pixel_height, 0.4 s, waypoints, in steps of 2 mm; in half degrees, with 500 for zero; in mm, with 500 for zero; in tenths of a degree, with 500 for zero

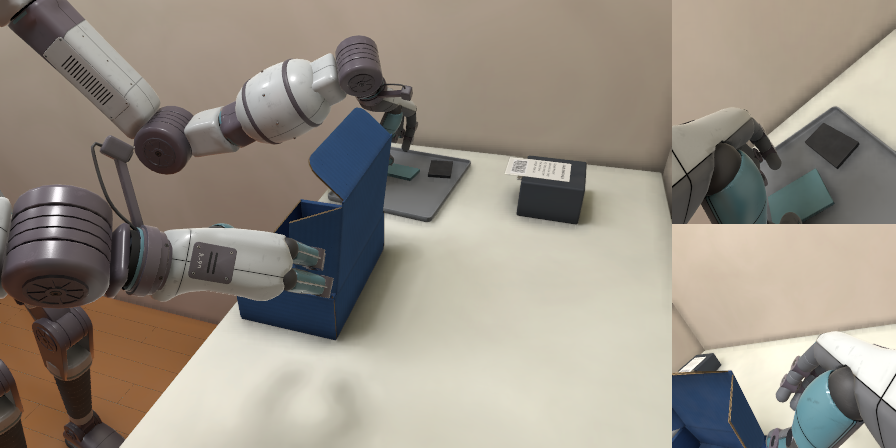R -75 384 526, 27 64 72, 94 -1 -35, 34, tips 22 30 153, 30 85 155, 6 85 154. L 108 523 1107, 1 100 0, -53 0 -85, 36, tips 22 -19 142, 23 -97 143, 9 -54 92. Base. Camera 1370, -3 53 85, 100 5 0

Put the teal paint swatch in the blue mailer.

R286264493500500500499t500500500i500500500 L396170403500500500499t499500500i500500500m500500500 B500500500
